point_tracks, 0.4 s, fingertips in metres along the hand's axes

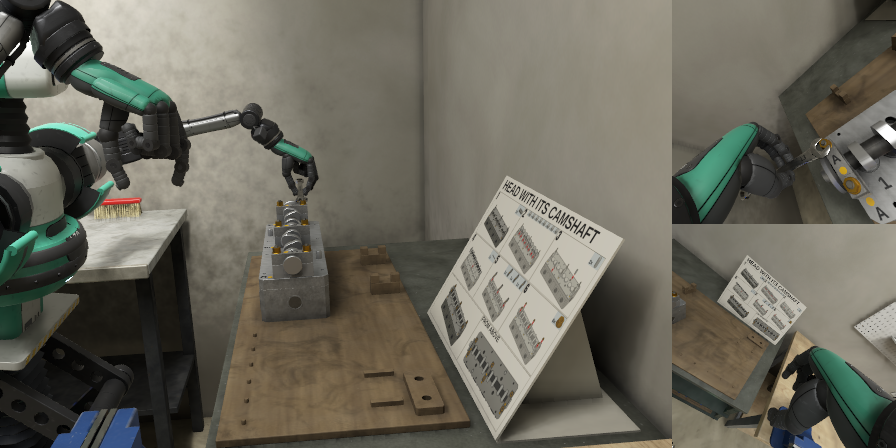R -216 -56 732, 5 97 26, 100 -6 5, 30, tips 15 16 125, 15 78 126, 6 44 74, -10 40 66, -22 39 59. L -90 -86 1603, 6 94 35, -99 9 -9, 8, tips 14 -35 124, 23 -58 124, 5 -58 124, -10 -43 56, -22 -42 51. Base. Camera 1341, -5 -97 -26
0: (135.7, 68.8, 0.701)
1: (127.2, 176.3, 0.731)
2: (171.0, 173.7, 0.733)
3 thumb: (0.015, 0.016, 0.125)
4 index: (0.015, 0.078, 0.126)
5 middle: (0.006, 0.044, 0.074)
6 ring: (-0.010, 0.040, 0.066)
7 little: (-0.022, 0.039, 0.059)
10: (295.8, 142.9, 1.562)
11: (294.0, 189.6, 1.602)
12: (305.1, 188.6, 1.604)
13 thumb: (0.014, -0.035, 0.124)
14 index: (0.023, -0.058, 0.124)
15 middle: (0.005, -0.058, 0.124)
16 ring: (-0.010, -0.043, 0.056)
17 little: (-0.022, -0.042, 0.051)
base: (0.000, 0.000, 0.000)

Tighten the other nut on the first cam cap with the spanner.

0: (135.7, 68.8, 0.701)
1: (127.1, 176.3, 0.731)
2: (171.0, 173.7, 0.734)
7 little: (-0.021, 0.039, 0.060)
10: (298.7, 142.8, 1.561)
11: (298.8, 189.3, 1.603)
12: (306.7, 188.8, 1.602)
13 thumb: (0.018, -0.056, 0.116)
14 index: (0.021, -0.049, 0.121)
15 middle: (0.005, -0.047, 0.119)
